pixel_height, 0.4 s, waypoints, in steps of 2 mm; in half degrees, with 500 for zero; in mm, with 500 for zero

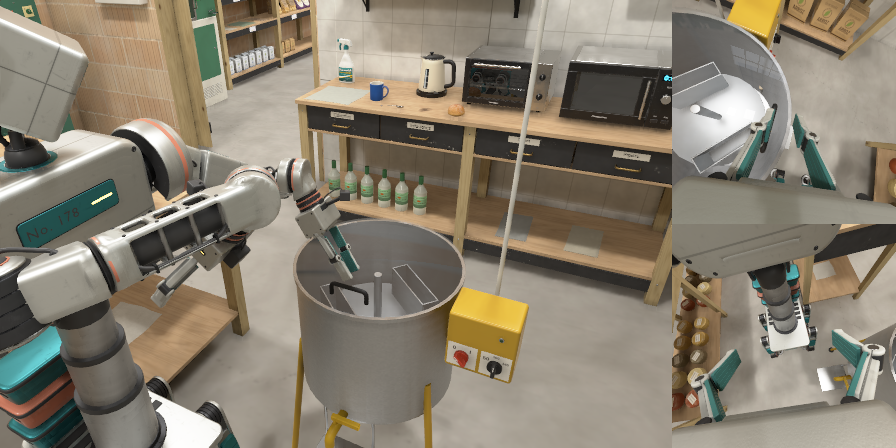R -286 545 742, -57 77 30, 47 0 88, 144. L 6 732 1012, 46 84 -29, -39 -10 -91, 34. Camera 1748, -2 51 86, 100 3 0

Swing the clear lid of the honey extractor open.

R188276601 L331258512521508518500
